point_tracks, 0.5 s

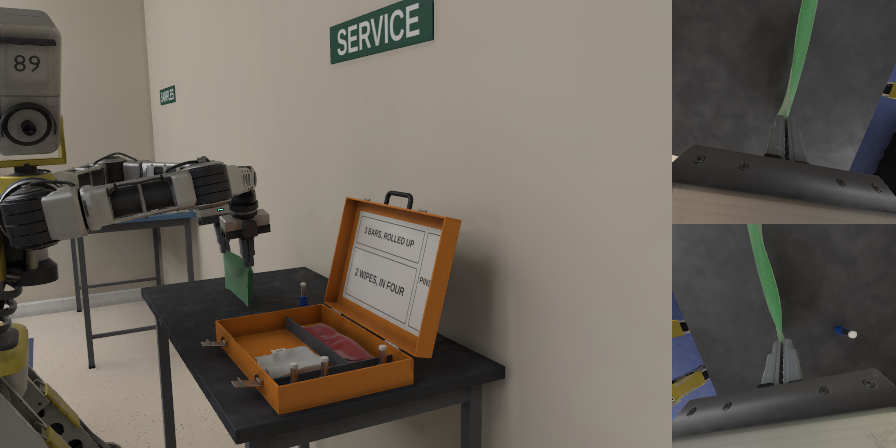R -215 91 1520, 3 94 34, 90 -18 41, 2. L -304 67 1698, 17 99 3, -90 17 -41, 2. Base. Camera 450, -3 -99 -16
0: (243.4, 213.9, 1.478)
1: (243.0, 261.0, 1.515)
2: (251.5, 259.2, 1.524)
10: (216.5, 204.4, 1.694)
11: (220.3, 248.3, 1.694)
12: (228.0, 246.9, 1.702)
base: (0.000, 0.000, 0.000)

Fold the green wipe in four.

0: (259.2, 218.2, 1.414)
1: (260.6, 267.0, 1.453)
2: (268.6, 264.9, 1.461)
10: (228.8, 208.1, 1.629)
11: (235.1, 253.5, 1.631)
12: (242.4, 251.7, 1.639)
